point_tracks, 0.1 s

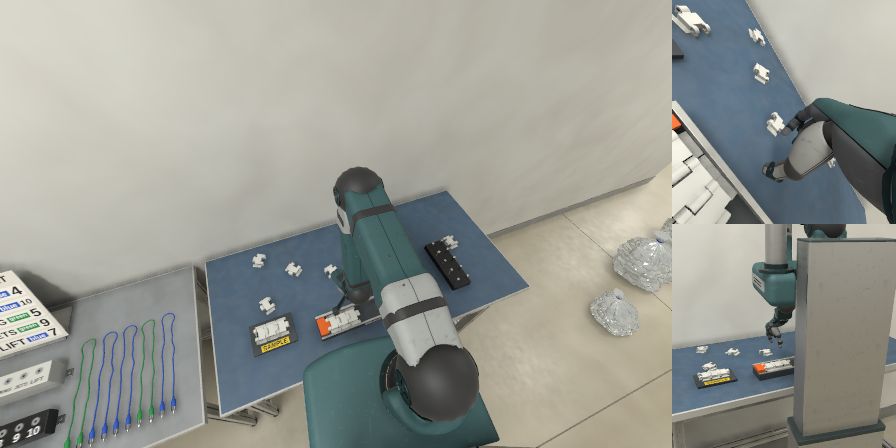R 25 234 1036, 16 52 84, -52 -67 52, 34, tips 15 13 125, 15 81 125, 7 43 74. Base. Camera 1924, 0 -61 -79
0: (336.7, 274.1, 0.936)
1: (345.7, 291.9, 1.022)
2: (337.9, 280.4, 1.050)
3: (0.015, 0.013, 0.125)
4: (0.015, 0.081, 0.125)
5: (0.007, 0.043, 0.074)
base: (0.000, 0.000, 0.000)

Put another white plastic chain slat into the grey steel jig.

0: (329.2, 259.4, 0.979)
1: (338.7, 277.1, 1.067)
2: (331.2, 266.8, 1.094)
